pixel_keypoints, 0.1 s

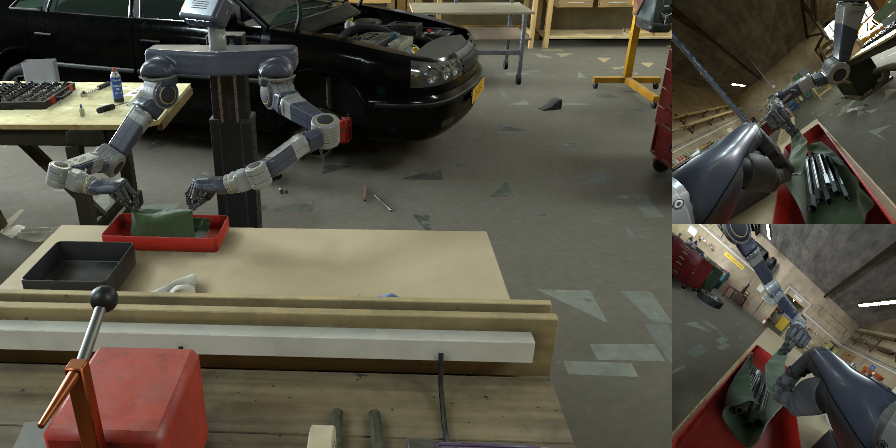R -628 -53 2044, 55 76 34, 83 -49 -26, 0, tips 15 43 124, 23 49 125, 7 51 126, -10 43 56, -22 42 51. L -439 -61 2025, -56 73 39, 82 54 19, 0, tips 10 -40 125, 20 -43 123, 6 -49 126, -10 -43 56, -22 -42 51. Base. Camera 1744, -1 -90 -43

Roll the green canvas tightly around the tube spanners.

R272427502296474502301470502t503528486i496485493m497486492r500500500l501499501 L377424502362472503354464502t509468485i500508495m498516490r500500500l501501501 B500500500
